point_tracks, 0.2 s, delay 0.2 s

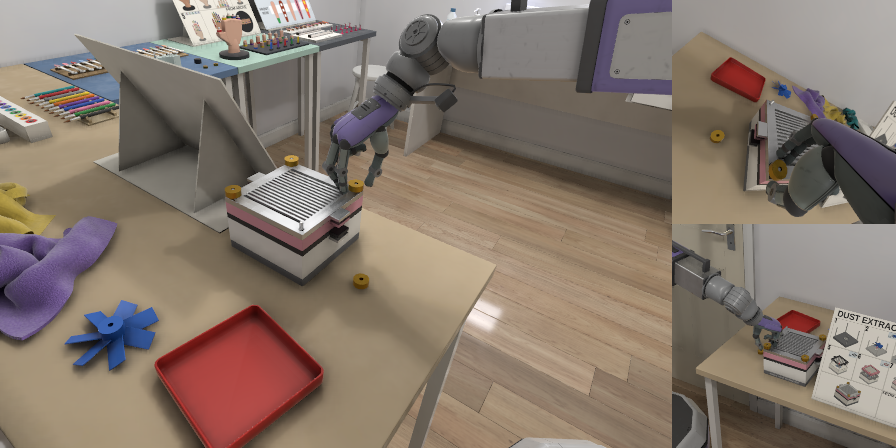R 33 -70 680, -3 81 58, -92 21 -34, 33, tips 16 24 122, 24 73 123, 7 71 123, -8 29 69, -17 31 60. Base. Camera 1216, 5 -81 -58
0: (359.8, 109.4, 0.610)
1: (369.3, 177.7, 0.689)
2: (340.0, 183.2, 0.671)
3: (0.016, 0.024, 0.122)
4: (0.024, 0.073, 0.123)
5: (0.007, 0.071, 0.123)
6: (-0.008, 0.029, 0.069)
7: (-0.017, 0.031, 0.060)
base: (0.000, 0.000, 0.000)

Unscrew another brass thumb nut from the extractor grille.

0: (360.9, 109.3, 0.609)
1: (370.1, 184.2, 0.670)
2: (341.1, 176.6, 0.687)
3: (0.015, 0.024, 0.122)
4: (0.024, 0.071, 0.123)
6: (-0.009, 0.031, 0.078)
7: (-0.017, 0.032, 0.067)
